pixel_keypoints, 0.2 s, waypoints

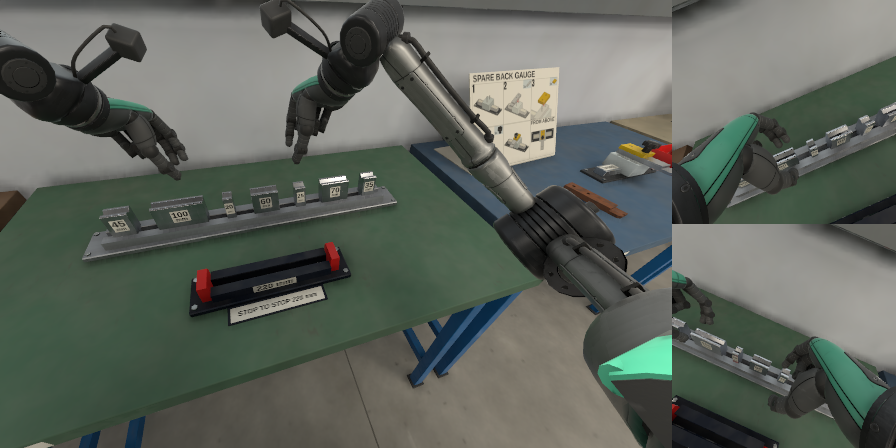R -75 -136 464, -35 76 55, -33 -65 69, 30, tips 15 16 125, 15 77 126, 6 44 75, -10 41 66, -21 39 60. L -277 -103 454, 27 63 73, 32 65 -68, 41, tips 15 -20 124, 24 -75 125, 6 -75 125, -10 -40 65, -21 -39 59. Base. Camera 444, 5 -74 -67

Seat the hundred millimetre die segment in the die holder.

R421300555401408530399386535t500500500i500500500m500500499r500499500l501500500 L254340584321437566326409568t500504500i500498500m500498500r500500501l500500500 B500500500
